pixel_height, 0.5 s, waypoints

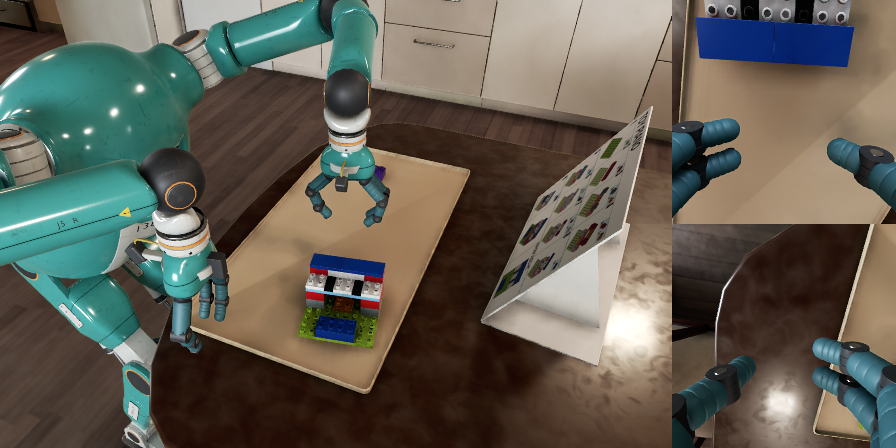R -180 568 501, 0 100 -1, 20 1 98, 41, tips 0 -29 145, 12 29 147, -12 29 147. L 21 590 775, 2 100 0, -98 2 20, 58, tips 0 38 136, 12 -37 137, -12 -37 137. Base. Camera 722, 0 62 79, 100 0 0

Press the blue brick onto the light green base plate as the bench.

R202325154500500500501t500500500i500500500m500500500 L351184154501500502500t500500500i500500499m500500499 B500500500
